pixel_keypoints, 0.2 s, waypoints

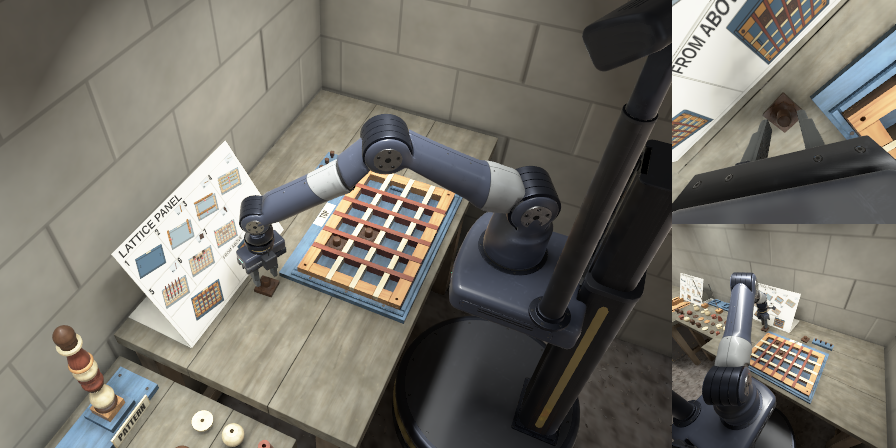R -176 130 1486, 1 67 74, 79 -46 41, 40. Base. Camera 1227, -1 -68 -73

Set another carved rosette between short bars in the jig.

R424533504419588503439570503
